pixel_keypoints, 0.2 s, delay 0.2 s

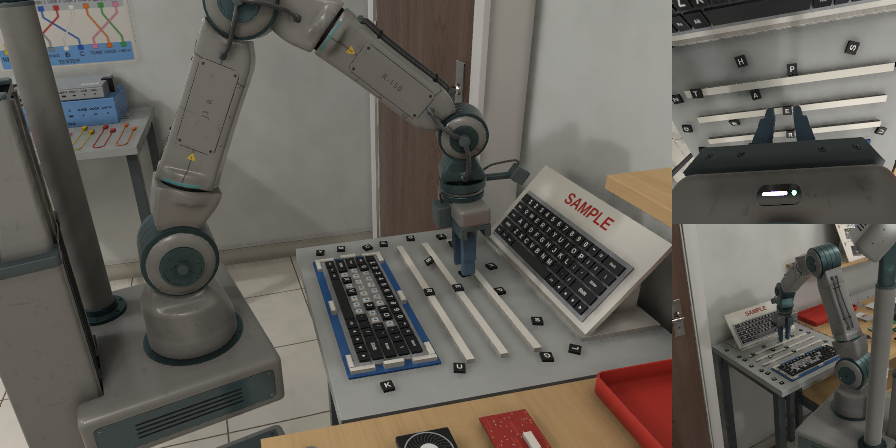R 210 62 904, 12 88 45, 14 43 -89, 26. Base. Camera 518, -5 -90 -44

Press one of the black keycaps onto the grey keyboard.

R626471502617559504627583499 B500500500
